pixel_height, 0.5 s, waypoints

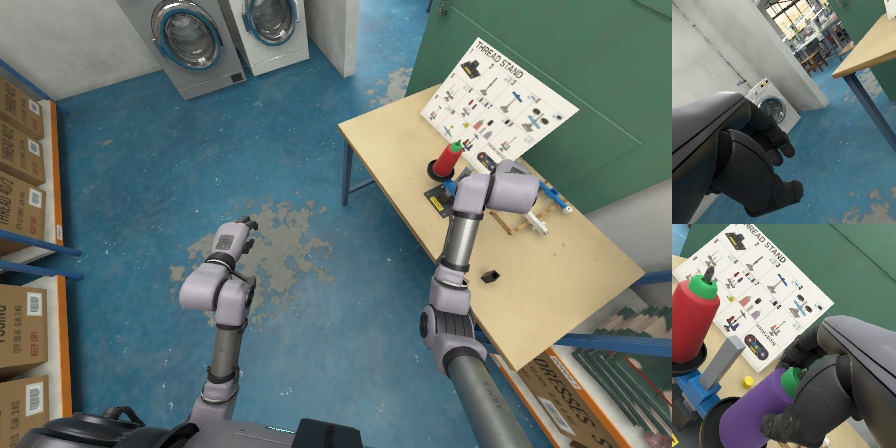R 428 535 348, 19 97 18, 61 -26 75, 43, tips 15 17 124, 23 74 125, 5 75 125, -12 43 56, -28 40 51. L -248 619 233, 1 90 43, -10 43 -90, 25, tips 15 -27 124, 22 -67 125, 5 -67 125, -11 -40 66, -27 -38 59. Base. Head 9 67. Camera 739, 0 92 40, 100 0 0

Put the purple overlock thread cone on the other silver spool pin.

R486187194502500501487t501503500i500499500m500498499r500500500l500499501 L251234120500500500499t500500500i500500500m500500500r500499499l500500500 B500500500
